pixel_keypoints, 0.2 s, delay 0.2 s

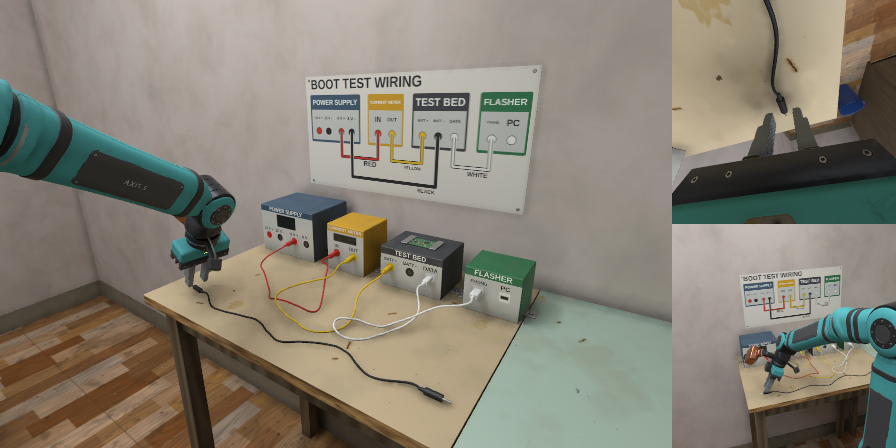R -317 123 913, -30 74 60, -70 25 -67, 25. Camera 439, -3 -95 -33

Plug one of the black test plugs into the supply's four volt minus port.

R368535508372585507353596507
